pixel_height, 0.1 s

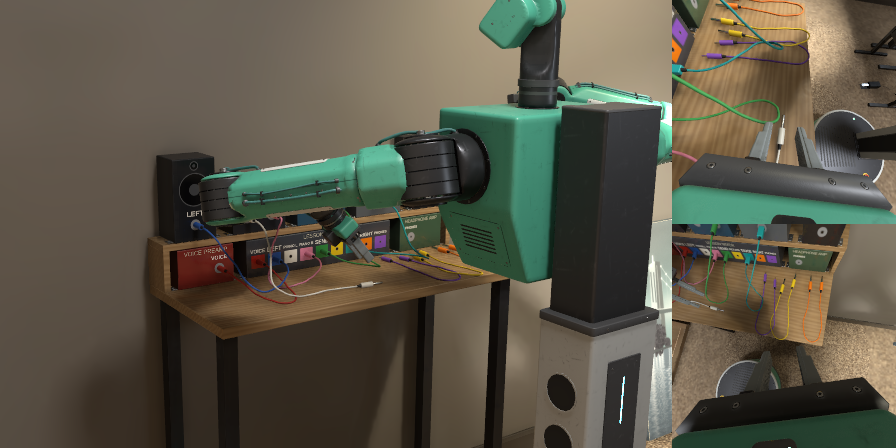R 435 349 2165, -38 88 27, 59 0 81, 37. L 69 548 2072, 57 77 29, 45 0 -89, 34. Base. Camera 632, 0 22 97, 100 -1 0

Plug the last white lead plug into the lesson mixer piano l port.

R511167282 L363265056500499500500 B500500500
